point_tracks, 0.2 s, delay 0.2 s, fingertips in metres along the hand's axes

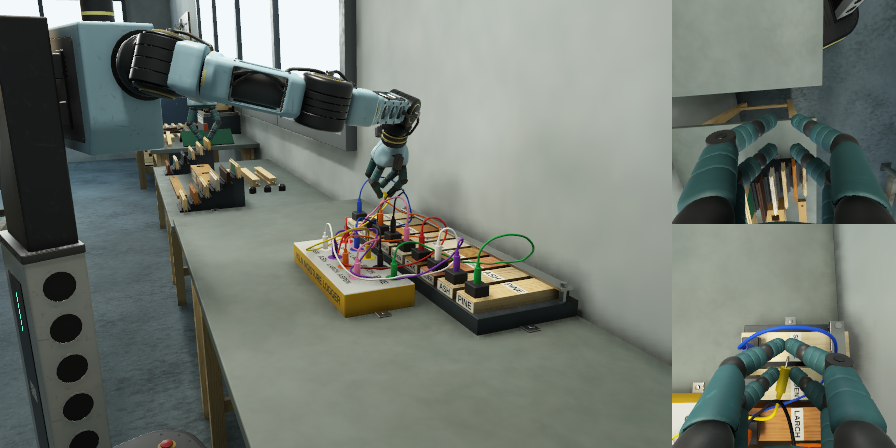R 114 -88 1381, -13 76 64, 94 -11 32, 0, tips 19 -5 131, 19 8 131, -19 13 132, -19 -12 132. L -388 -262 1673, 4 98 19, -97 8 -25, 14, tips 19 15 131, 19 -15 131, -19 -15 131, -19 15 131. Base. Camera 419, -2 -96 -27
0: (391.2, 145.6, 1.304)
1: (377.8, 187.4, 1.378)
2: (385.3, 186.7, 1.384)
3 thumb: (0.019, -0.005, 0.131)
4 index: (0.019, 0.008, 0.131)
5 middle: (-0.019, 0.013, 0.132)
6 ring: (-0.019, -0.012, 0.132)
10: (200.5, 93.1, 1.651)
11: (198.0, 134.9, 1.669)
12: (209.7, 134.4, 1.677)
13 thumb: (0.019, 0.015, 0.131)
14 index: (0.019, -0.015, 0.131)
15 middle: (-0.019, -0.015, 0.131)
16 ring: (-0.019, 0.015, 0.131)
base: (0.000, 0.000, 0.000)

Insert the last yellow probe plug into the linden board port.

0: (365.7, 119.3, 1.296)
1: (350.3, 161.4, 1.370)
2: (357.5, 160.7, 1.379)
3 thumb: (0.019, -0.003, 0.130)
4 index: (0.019, 0.005, 0.129)
5 middle: (-0.019, 0.005, 0.129)
6 ring: (-0.019, -0.005, 0.129)
10: (200.5, 93.1, 1.651)
11: (198.0, 134.9, 1.669)
12: (209.6, 134.4, 1.677)
13 thumb: (0.019, 0.015, 0.132)
